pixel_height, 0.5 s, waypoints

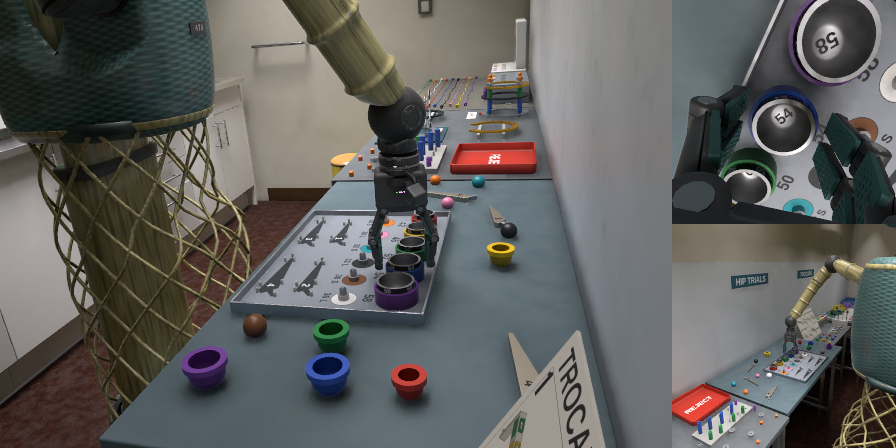R 77 380 834, 0 100 0, -100 0 8, 70. Base. Camera 431, -3 35 93, 100 9 0

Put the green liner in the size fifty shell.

R393246077500500500500 B500500500
